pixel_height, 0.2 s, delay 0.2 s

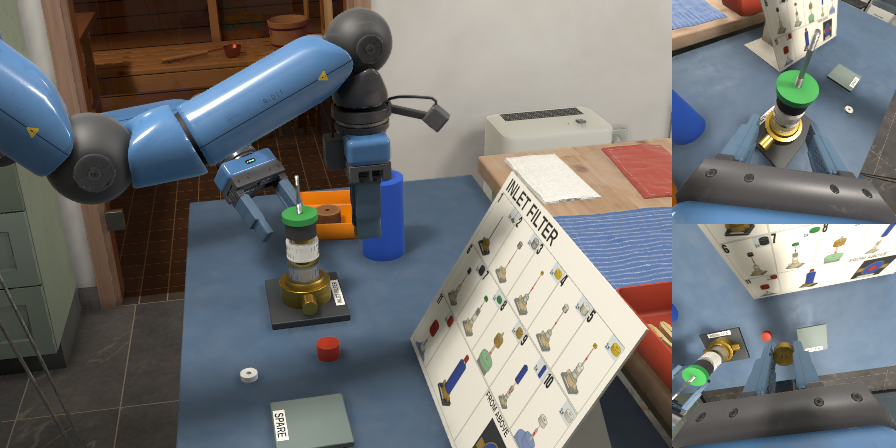R 14 460 963, 0 100 0, 14 0 -99, 27. L -111 575 1211, 54 62 -58, -73 0 -68, 65. Base. Camera 695, -2 43 90, 100 5 0

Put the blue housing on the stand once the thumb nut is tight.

R335190239500479501492 L306182156500501500529 B500500500
